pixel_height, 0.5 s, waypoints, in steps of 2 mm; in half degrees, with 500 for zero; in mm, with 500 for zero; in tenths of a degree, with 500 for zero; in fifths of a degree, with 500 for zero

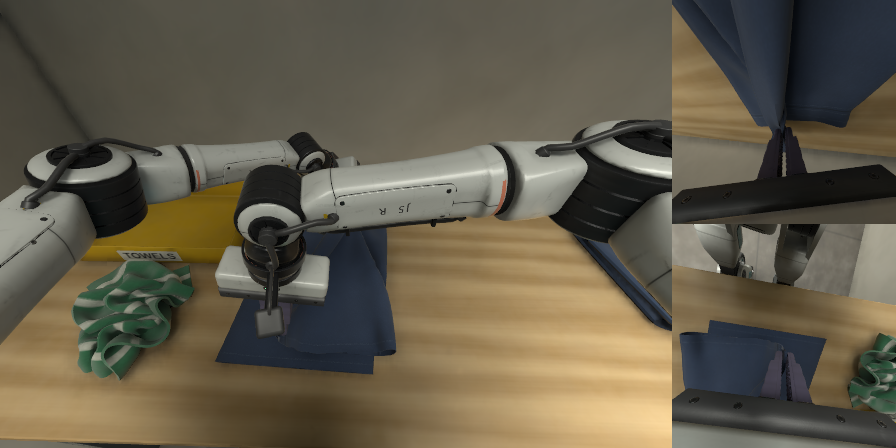R -95 419 188, -14 99 0, -99 -14 3, 9. L 40 442 577, 38 74 55, -92 32 20, 6. Base. Head 6 45. Camera 1313, 0 70 71, 100 0 0

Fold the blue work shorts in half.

R258335425500500498496 L343195423499497495501 B500500500
